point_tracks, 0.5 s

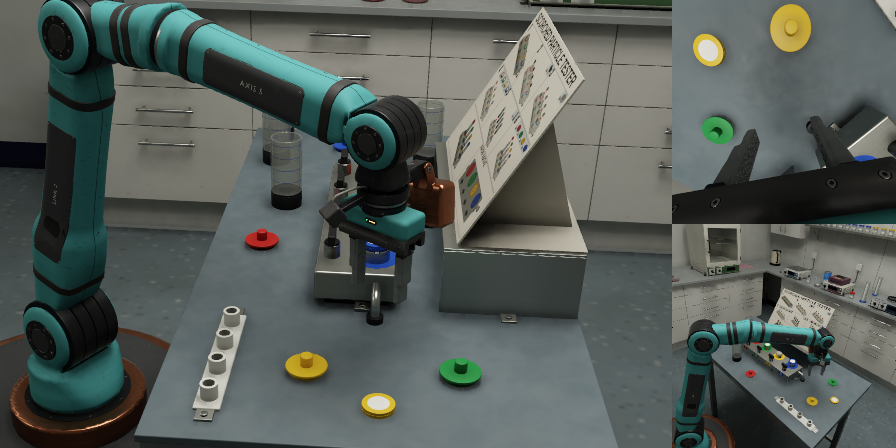R 60 84 1307, -2 89 45, -77 -30 56, 62. Base. Camera 753, 2 -90 -44
0: (381.6, 205.3, 1.252)
1: (401.9, 293.5, 1.283)
2: (354.9, 273.5, 1.330)
base: (0.000, 0.000, 0.000)

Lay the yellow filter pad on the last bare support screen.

0: (382.5, 277.7, 1.158)
1: (403.9, 371.8, 1.187)
2: (353.9, 347.1, 1.234)
